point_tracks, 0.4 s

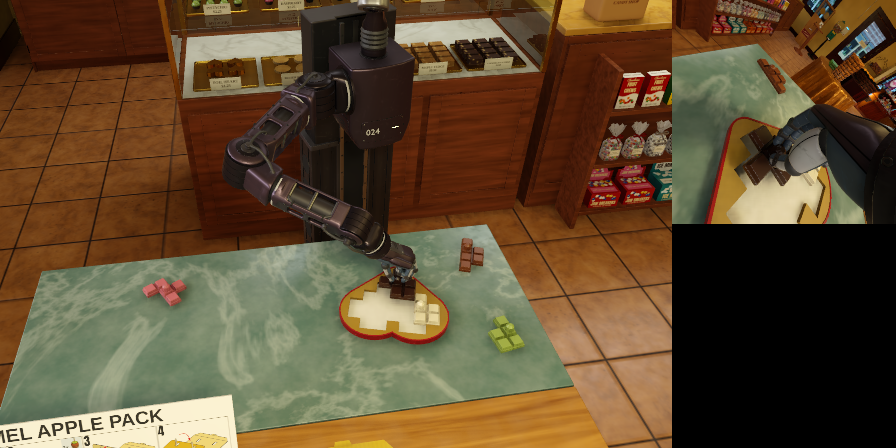R 137 118 1355, 3 77 64, 98 -14 12, 10, tips 13 27 104, 20 49 105, 6 50 105, -8 35 47, -18 35 43. Camera 1007, 0 -77 -64
0: (398.7, 235.0, 1.278)
1: (390.2, 277.0, 1.353)
2: (403.4, 274.9, 1.357)
3: (0.013, 0.027, 0.104)
4: (0.020, 0.049, 0.105)
5: (0.006, 0.050, 0.105)
6: (-0.008, 0.035, 0.047)
7: (-0.018, 0.035, 0.043)

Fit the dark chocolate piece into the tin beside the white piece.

0: (398.4, 235.9, 1.280)
1: (392.1, 277.6, 1.355)
2: (400.9, 276.2, 1.358)
3: (0.014, 0.037, 0.100)
4: (0.019, 0.044, 0.103)
5: (0.005, 0.044, 0.102)
7: (-0.018, 0.034, 0.044)
